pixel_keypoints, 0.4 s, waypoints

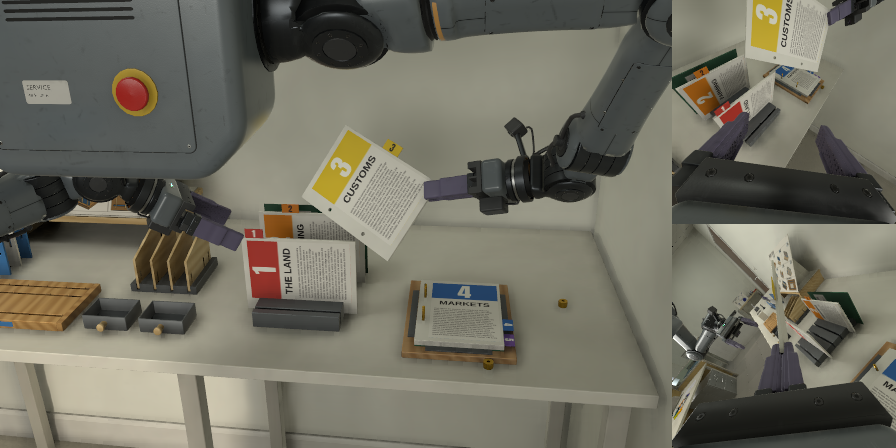R 154 -52 1077, -87 10 49, 50 18 85, 4. L -173 5 1075, 80 38 46, 32 38 -87, 94. Base. Camera 673, -4 -91 -41

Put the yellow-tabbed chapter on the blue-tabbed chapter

R696476481619467495624476489 L321458500 B500500500
